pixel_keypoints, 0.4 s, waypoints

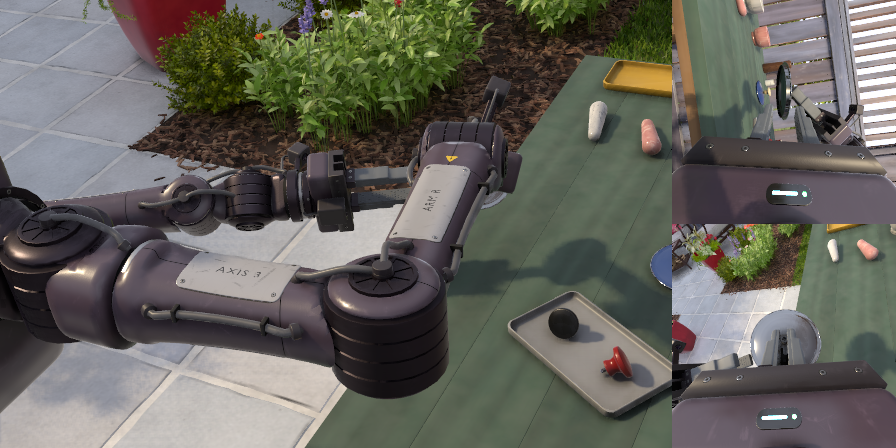R 174 -74 1282, 13 -3 99, 96 24 -12, 9. L 89 -50 1308, 99 -9 -11, -14 -65 -75, 30. Camera 1662, -13 -81 -57

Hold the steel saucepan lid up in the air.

R634408499624410499640416500 L507443494596411494599449494
